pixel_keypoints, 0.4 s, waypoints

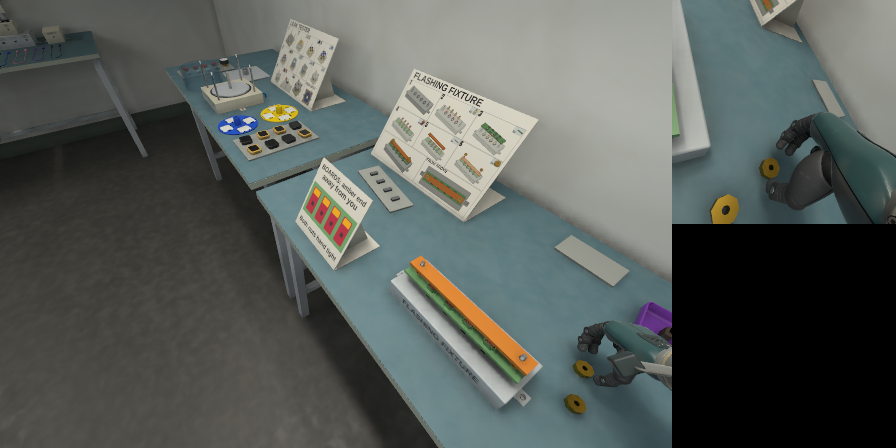R 459 246 532, 1 71 71, 24 -69 69, 40, tips 15 19 124, 24 75 125, 6 75 126, -10 40 66, -22 39 59. Base. Camera 600, 0 -70 -71

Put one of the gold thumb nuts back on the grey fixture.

R803661505760731508749683501t500500500i500500500m500500500r500500500l501500499 B500500500
